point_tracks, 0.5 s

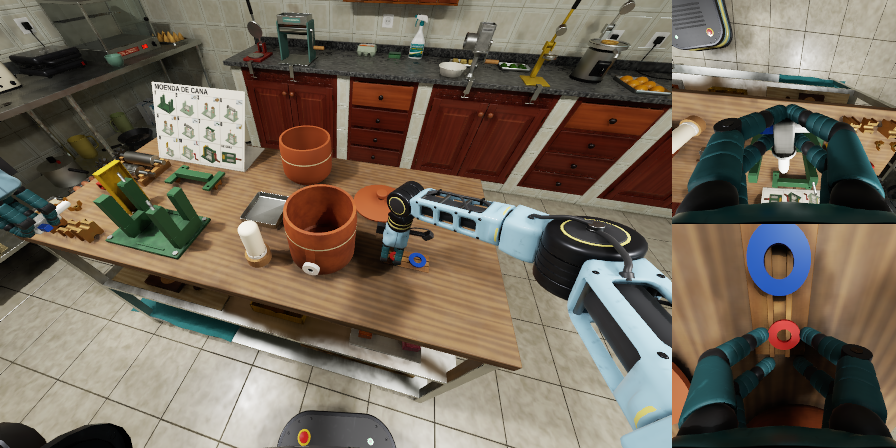R 160 90 721, -1 67 75, -24 72 -65, 31, tips 19 -23 130, 19 24 130, -19 18 129, -19 -18 129. L -582 3 469, 0 67 74, -99 -13 11, 0, tips 19 8 127, 19 -4 126, -19 -16 130, -19 16 131. Base. Camera 613, 0 -67 -74
0: (396.8, 226.8, 0.632)
1: (389.7, 246.5, 0.738)
2: (388.1, 260.2, 0.705)
3: (0.019, -0.023, 0.130)
4: (0.019, 0.024, 0.130)
5: (-0.019, 0.018, 0.129)
6: (-0.019, -0.018, 0.129)
10: (-35.9, 174.0, 0.380)
11: (30.1, 224.1, 0.470)
12: (38.8, 225.5, 0.468)
13: (0.019, 0.008, 0.127)
14: (0.019, -0.004, 0.126)
15: (-0.019, -0.016, 0.130)
16: (-0.019, 0.016, 0.131)
base: (0.000, 0.000, 0.000)

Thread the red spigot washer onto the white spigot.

0: (398.5, 221.3, 0.617)
1: (390.7, 244.4, 0.717)
2: (389.6, 253.8, 0.695)
3: (0.019, -0.020, 0.131)
4: (0.019, 0.019, 0.130)
5: (-0.019, 0.019, 0.130)
6: (-0.019, -0.019, 0.130)
10: (-14.7, 176.5, 0.384)
11: (51.8, 224.7, 0.476)
12: (58.9, 226.6, 0.471)
13: (0.019, 0.003, 0.125)
14: (0.019, 0.005, 0.121)
15: (-0.019, 0.005, 0.121)
16: (-0.019, -0.006, 0.121)
